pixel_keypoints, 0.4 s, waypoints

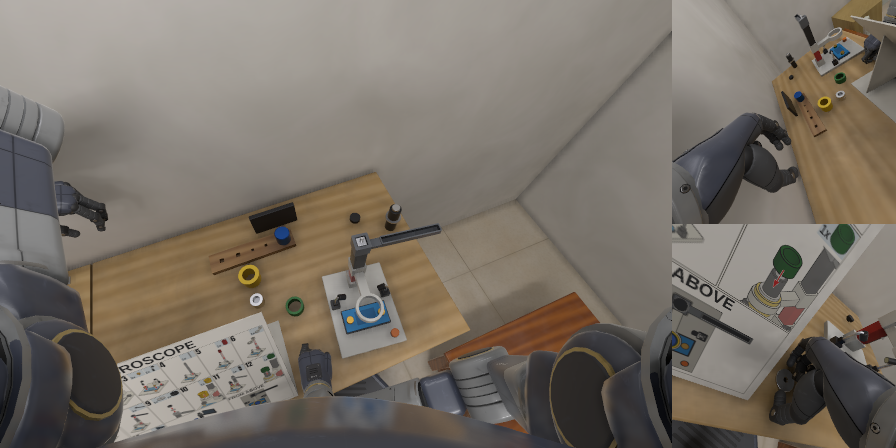R -65 379 771, 0 49 87, -21 -85 48, 24, tips 16 20 107, 16 75 107, 6 43 75, -10 40 66, -21 39 60. L -527 8 629, 1 49 87, -90 39 -21, 34, tips 15 -22 124, 24 -71 126, 6 -71 125, -10 -40 66, -21 -39 60. Base. Head 0 60. Camera 854, 0 -49 -87

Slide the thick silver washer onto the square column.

R470713501476728503473706498t500503500i501495500m500500500l501500500 L201456500240511501263498499t499500500m500499500r500500500l500500500 B500500500 E500500
